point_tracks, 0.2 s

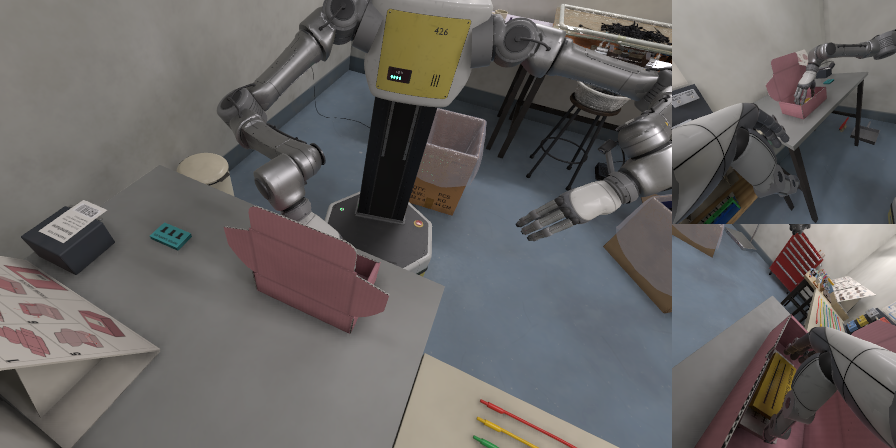R -30 99 780, -10 78 62, 90 33 -27, 104, tips 9 -12 132, 24 114 134, 7 114 135, -11 115 131. L 433 -4 749, -42 44 79, 80 -23 56, 54, tips 13 -16 134, 25 -86 136, 6 -86 135, -11 -86 131. Base. Camera 1484, 6 -67 -74
0: (326.1, 225.7, 0.706)
1: (298.2, 256.7, 0.797)
2: (346.6, 276.5, 0.763)
3: (0.009, -0.012, 0.132)
4: (0.024, 0.114, 0.134)
5: (0.007, 0.114, 0.135)
6: (-0.011, 0.115, 0.131)
10: (587.3, 193.0, 0.655)
11: (540.0, 217.5, 0.770)
12: (524.0, 225.0, 0.729)
13: (0.013, -0.016, 0.134)
14: (0.025, -0.086, 0.136)
15: (0.006, -0.086, 0.135)
16: (-0.011, -0.086, 0.131)
base: (0.000, 0.000, 0.000)

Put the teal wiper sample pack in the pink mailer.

0: (326.1, 214.2, 0.684)
1: (297.4, 247.2, 0.775)
2: (347.0, 267.5, 0.741)
3: (0.009, -0.011, 0.133)
4: (0.024, 0.112, 0.135)
5: (0.007, 0.112, 0.135)
6: (-0.011, 0.112, 0.131)
10: (587.3, 193.1, 0.655)
11: (540.2, 217.6, 0.770)
12: (524.0, 225.1, 0.729)
16: (-0.011, -0.087, 0.131)
